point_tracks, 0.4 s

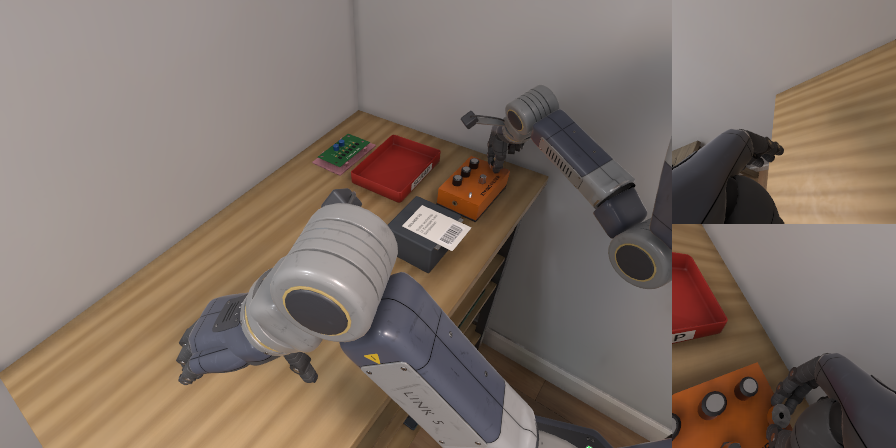R 372 -140 973, 9 70 71, 16 -71 68, 16, tips 16 32 124, 25 63 125, 6 62 125, -9 40 61, -21 39 55. L -86 148 455, 9 70 71, 96 14 -26, 96, tips 15 12 123, 21 -106 124, 4 -106 125, -13 -107 122, -28 -104 102. Base. Camera 697, -9 -70 -71
0: (505.2, 117.4, 0.889)
1: (496.0, 167.7, 0.961)
2: (494.5, 158.1, 0.986)
3: (0.016, 0.032, 0.124)
4: (0.025, 0.063, 0.125)
5: (0.006, 0.062, 0.125)
6: (-0.009, 0.040, 0.061)
7: (-0.021, 0.039, 0.055)
10: (226.1, 296.0, 0.370)
11: (306.2, 372.2, 0.440)
12: (209.3, 348.0, 0.470)
13: (0.015, 0.012, 0.123)
14: (0.021, -0.106, 0.124)
15: (0.004, -0.106, 0.125)
16: (-0.013, -0.107, 0.122)
17: (-0.028, -0.104, 0.102)
base: (0.000, 0.000, 0.000)

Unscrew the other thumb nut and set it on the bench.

0: (505.7, 117.4, 0.888)
1: (499.1, 165.1, 0.966)
2: (491.9, 160.6, 0.980)
3: (0.016, 0.046, 0.119)
4: (0.023, 0.054, 0.122)
5: (0.006, 0.056, 0.122)
6: (-0.009, 0.040, 0.058)
7: (-0.021, 0.040, 0.052)
10: (225.8, 296.2, 0.371)
11: (305.8, 372.2, 0.441)
12: (208.9, 348.0, 0.471)
